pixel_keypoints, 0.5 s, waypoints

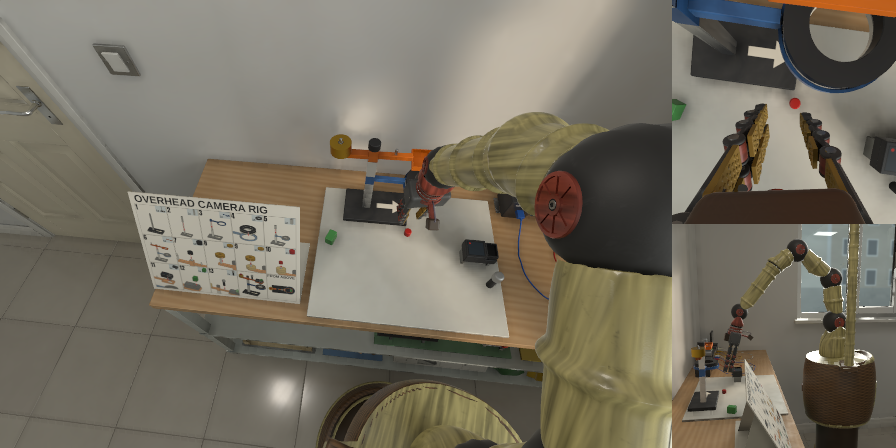R 203 -26 896, -2 30 95, 100 -6 4, 38. Camera 1730, 0 -51 -86

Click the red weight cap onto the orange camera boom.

R584486591564504581584502581
